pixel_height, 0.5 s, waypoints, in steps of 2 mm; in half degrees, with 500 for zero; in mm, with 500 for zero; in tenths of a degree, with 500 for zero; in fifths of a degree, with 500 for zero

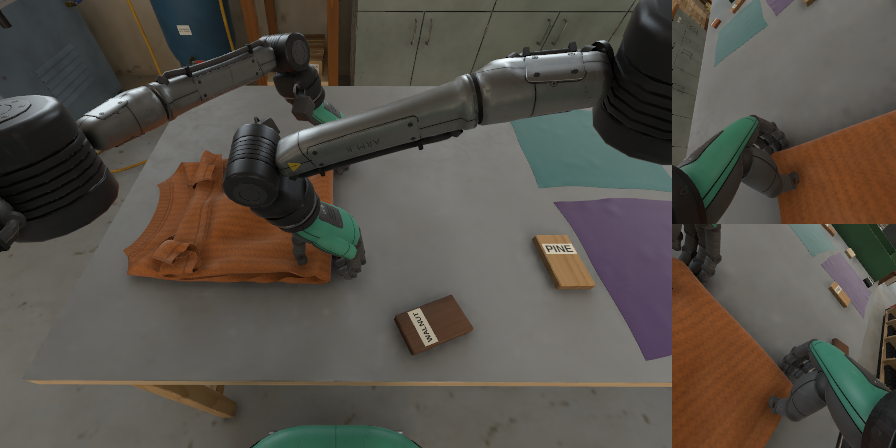R -23 412 251, -21 98 -5, 95 22 21, 42, tips 15 18 124, 21 75 126, 4 75 125, -13 76 122, -28 78 109. L -19 414 464, -23 97 -6, -95 -23 -21, 42, tips 15 -19 124, 21 -75 125, 4 -75 125, -12 -76 121, -27 -78 109. Base. Head 0 42. Camera 1236, 0 79 61, 100 0 0

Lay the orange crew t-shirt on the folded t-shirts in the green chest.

R319258410500500502490t500505500i500494500m500495500r500495500l500495500 L324167409500500502491t500495500i500505500m500505500r500504500l500506500 B500500500
